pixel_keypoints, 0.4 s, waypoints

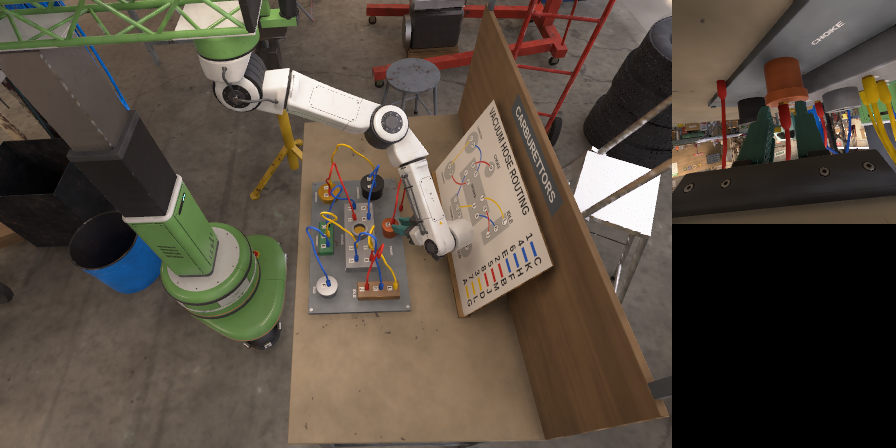R 203 4 1226, -55 -12 83, -69 63 -37, 26. Base. Camera 1125, -7 -55 -84

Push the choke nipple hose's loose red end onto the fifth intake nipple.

R597500500574493503565506502 B500500500
